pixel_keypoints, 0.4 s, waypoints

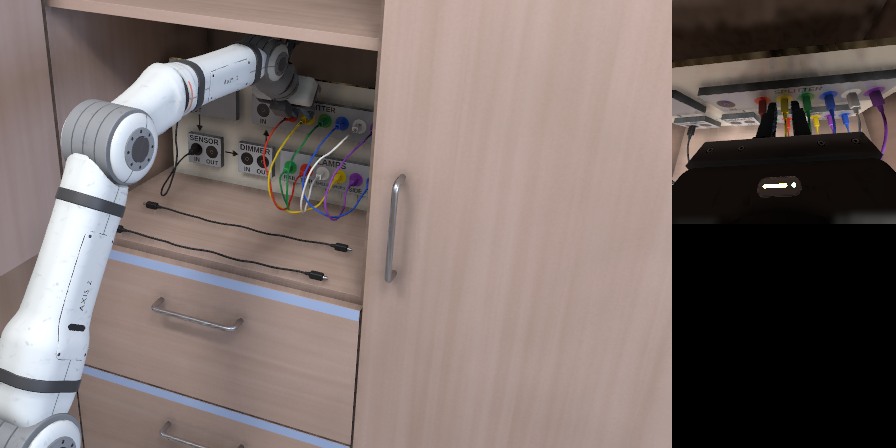R -65 -216 1499, 25 26 93, 93 20 -31, 20. Base. Camera 655, 5 -90 -43

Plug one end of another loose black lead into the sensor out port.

R430292471436325475453327479 B500500500
